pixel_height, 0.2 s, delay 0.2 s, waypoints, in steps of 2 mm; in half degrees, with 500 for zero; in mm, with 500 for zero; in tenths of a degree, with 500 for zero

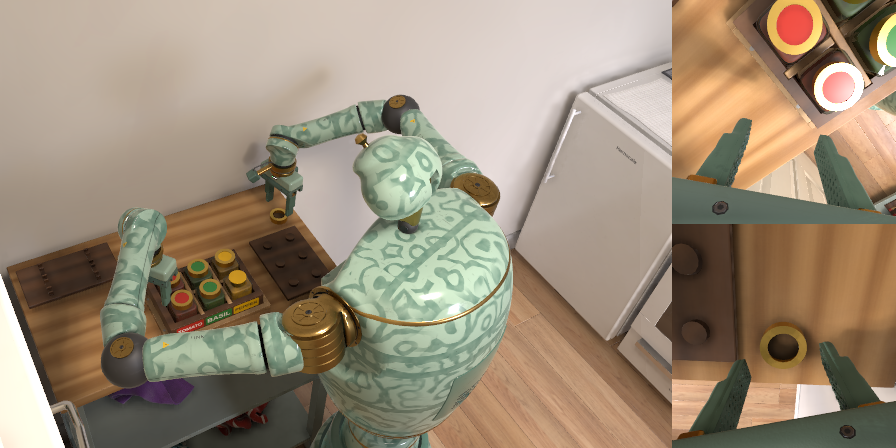R -18 1325 1365, -1 100 -1, -73 0 68, 63. L -274 1249 980, 0 100 1, 94 0 -35, 57. Base. Camera 2238, 7 71 70, 100 -10 0

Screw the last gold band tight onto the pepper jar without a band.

R278212441500500500501 L151293495499501500500 B500500501
